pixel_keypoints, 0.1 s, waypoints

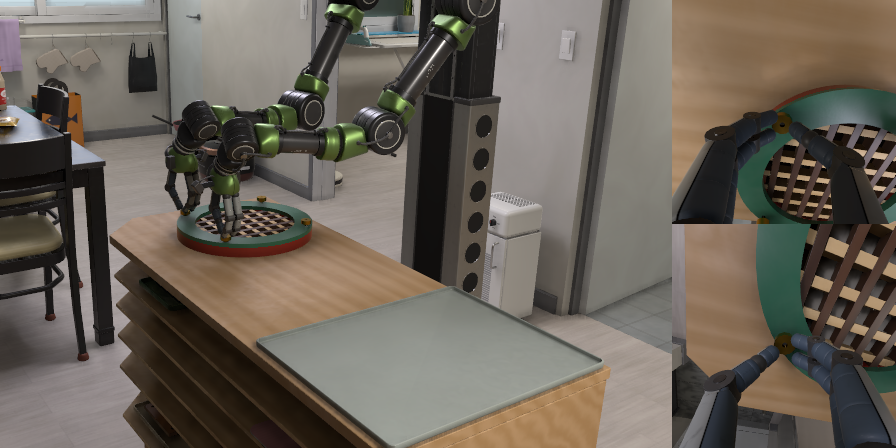R -388 -50 2058, -1 95 30, 84 17 -51, 13, tips 0 -14 146, 12 16 149, -12 16 148. L -260 10 1887, -2 95 31, -63 -25 73, 13, tips 0 14 146, 12 -15 148, -12 -16 148. Base. Camera 1527, 3 -95 -32

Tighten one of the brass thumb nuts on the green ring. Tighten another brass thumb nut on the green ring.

R346401500343469494353468506t500500499i500497498m500498499 L387430500383504494393505506t500501500i500502499m500503499 B500499500
